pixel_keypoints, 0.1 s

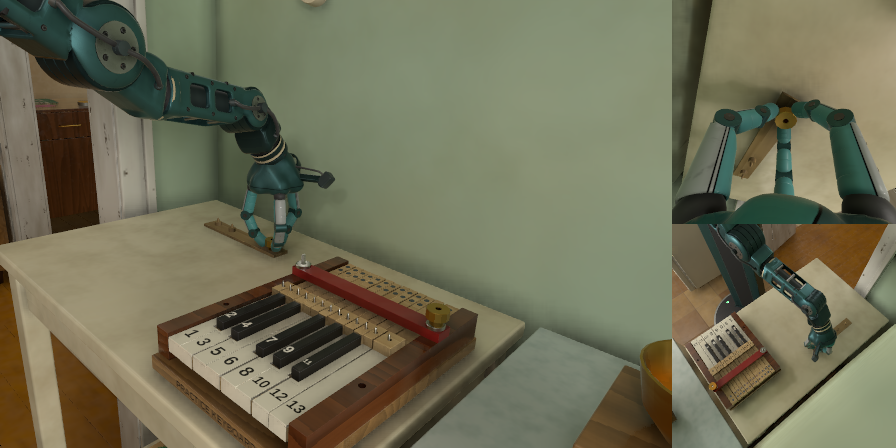R -111 28 911, -6 94 33, -67 21 -71, 20, tips 0 -17 152, 17 10 152, -17 10 152. Base. Camera 358, 6 -94 -33

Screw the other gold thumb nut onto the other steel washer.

R438424500443519494432524506t500513493i484491491m516491491 B500500500
